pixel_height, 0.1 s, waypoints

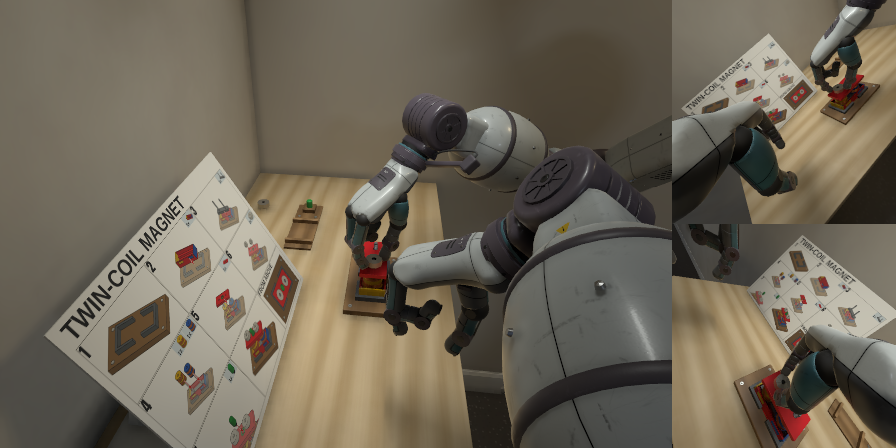R 71 477 646, 0 100 -1, -89 -1 -46, 11, tips 21 37 153, 23 82 155, 9 54 89. L 115 416 403, 0 100 0, 90 1 -43, 29, tips 22 -24 154, 22 -92 155, 9 -54 92. Base. Camera 570, 0 54 84, 100 0 0

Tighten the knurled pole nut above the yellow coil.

R374255094501554501489t502508498i501492498m500500496 L425331154500500500501t500500500i500499500m500499500 B499500500
